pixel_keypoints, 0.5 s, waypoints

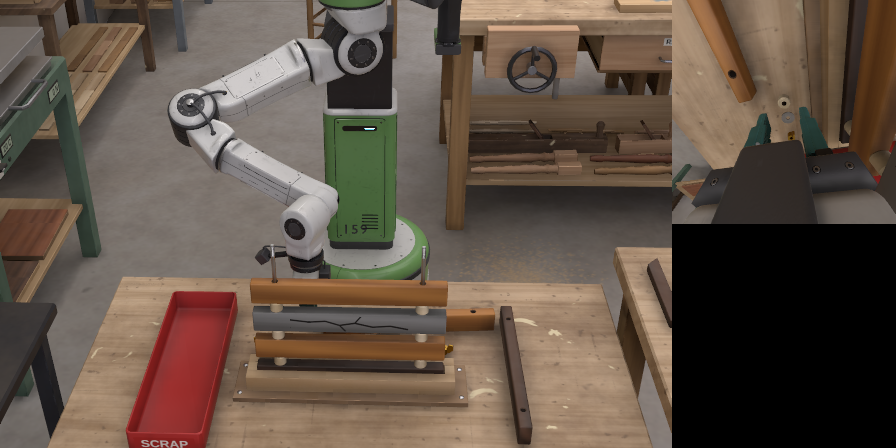R -54 184 1865, 3 85 52, -6 52 -85, 43. Base. Camera 1967, -2 -85 -53

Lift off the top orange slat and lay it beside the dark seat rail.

R497446441500514444498542443 B500500500
